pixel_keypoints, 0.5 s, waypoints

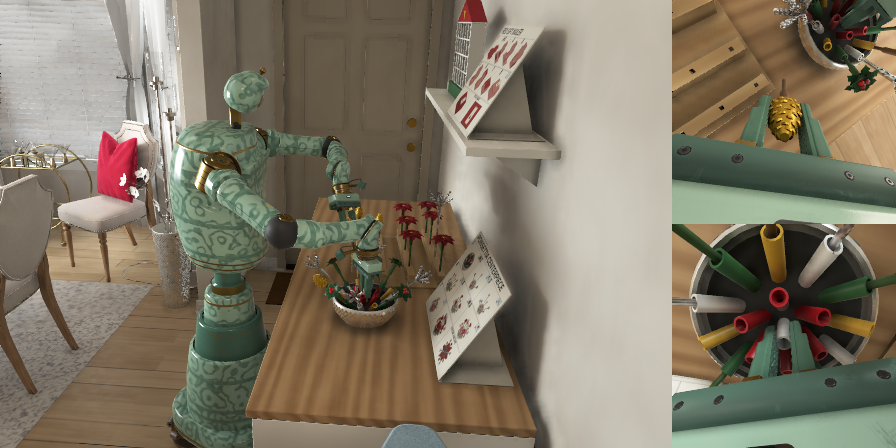R 92 211 1681, -2 94 35, -39 -33 86, 15. L 48 16 1884, 19 97 -16, -72 3 -69, 31. Base. Camera 1691, 2 -94 -35

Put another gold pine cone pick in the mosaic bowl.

R530548501529603505526599497 L508480470509528458518530454 B500500500
